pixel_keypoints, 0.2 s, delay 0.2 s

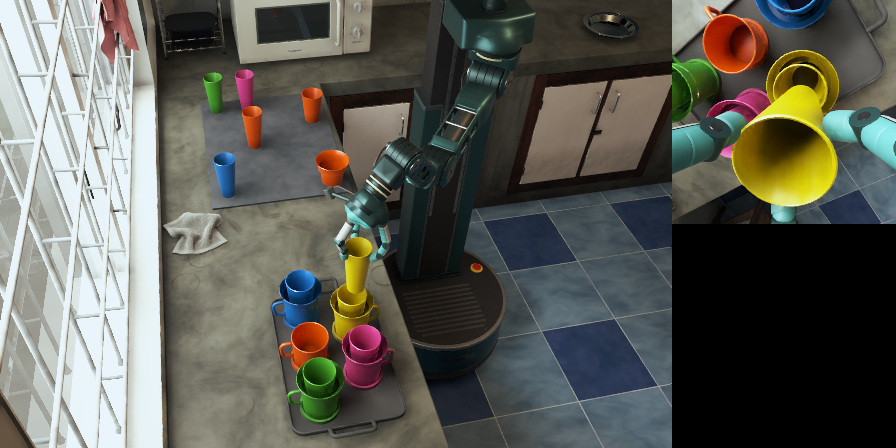R 49 58 1491, -16 79 59, 79 -26 56, 57, tips 0 -36 152, 32 19 152, -33 19 152. Base. Camera 1375, 1 -72 -69

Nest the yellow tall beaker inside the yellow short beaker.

R527483508506551511527540505t500507498i490493497m511493497 B500500500
